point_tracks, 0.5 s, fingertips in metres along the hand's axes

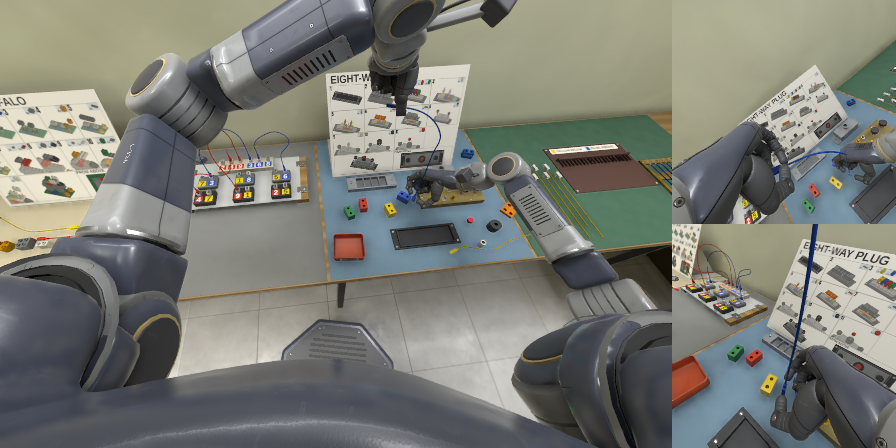R 226 -72 688, -41 62 67, -45 -78 44, 12, tips 17 28 107, 17 67 108, 7 43 74, -10 40 67, -21 39 59. L 121 -218 445, 17 50 85, -10 87 -49, 0, tips 18 -37 106, 20 -52 108, 6 -45 63, -10 -43 56, -22 -42 51. Base. Camera 665, 0 -49 -87
0: (441.3, 166.5, 0.608)
1: (415.3, 202.4, 0.681)
2: (408.8, 194.5, 0.695)
3 thumb: (0.017, 0.028, 0.107)
4 index: (0.017, 0.067, 0.108)
5 middle: (0.007, 0.043, 0.074)
6 ring: (-0.010, 0.040, 0.067)
7 little: (-0.021, 0.039, 0.059)
10: (404.0, 33.7, 0.343)
11: (398.9, 112.0, 0.440)
12: (398.6, 105.4, 0.450)
13 thumb: (0.018, -0.037, 0.106)
14 index: (0.020, -0.052, 0.108)
15 middle: (0.006, -0.045, 0.063)
16 ring: (-0.010, -0.043, 0.056)
17 little: (-0.022, -0.042, 0.051)
base: (0.000, 0.000, 0.000)

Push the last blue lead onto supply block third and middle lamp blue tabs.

0: (440.5, 166.8, 0.608)
1: (413.5, 201.2, 0.684)
2: (408.9, 195.4, 0.694)
3 thumb: (0.017, 0.033, 0.107)
4 index: (0.019, 0.057, 0.108)
6 ring: (-0.011, 0.040, 0.066)
10: (403.9, 33.6, 0.343)
11: (398.9, 112.0, 0.440)
12: (398.5, 105.4, 0.450)
13 thumb: (0.018, -0.042, 0.104)
14 index: (0.020, -0.046, 0.104)
17 little: (-0.021, -0.041, 0.051)
